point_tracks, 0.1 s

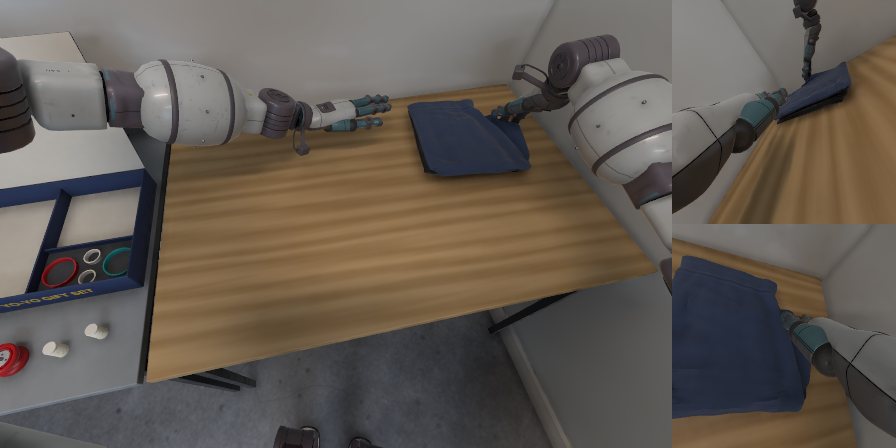R 460 -211 813, -13 77 63, 33 -56 76, 35, tips 72 128 91, 38 177 119, 6 190 126. L 44 -234 839, 36 28 89, -77 62 12, 35, tips 72 -128 92, 37 -177 120, 6 -190 126. Base. Head 10 58. Camera 646, 0 -52 -85
0: (531.2, 97.7, 0.738)
1: (508.4, 147.7, 0.792)
2: (506.3, 140.2, 0.834)
3: (0.072, 0.128, 0.091)
4: (0.038, 0.177, 0.119)
5: (0.006, 0.190, 0.126)
10: (335.4, 111.5, 0.733)
11: (343.3, 144.5, 0.843)
12: (358.9, 131.5, 0.836)
13: (0.072, -0.128, 0.092)
14: (0.037, -0.177, 0.120)
15: (0.006, -0.190, 0.126)
base: (0.000, 0.000, 0.000)
head: (0.175, 1.020)

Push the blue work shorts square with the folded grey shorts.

0: (529.5, 99.3, 0.735)
1: (506.8, 149.4, 0.789)
2: (504.7, 141.8, 0.830)
3: (0.072, 0.128, 0.092)
5: (0.006, 0.189, 0.127)
10: (335.5, 111.5, 0.732)
11: (343.5, 144.5, 0.842)
12: (358.9, 131.5, 0.836)
15: (0.006, -0.189, 0.126)
head: (0.174, 1.020)
